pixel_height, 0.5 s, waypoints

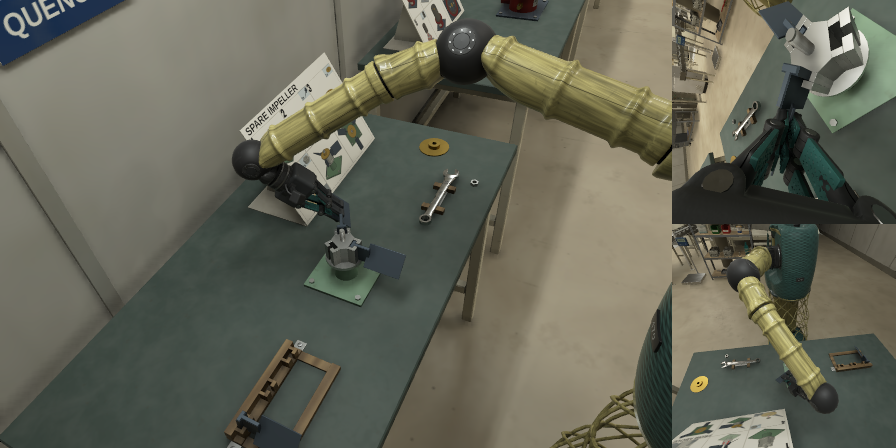R -71 823 899, 72 70 2, -70 72 -3, 3. Camera 949, -6 69 72, 100 8 0

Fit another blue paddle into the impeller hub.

R335212114500500501497
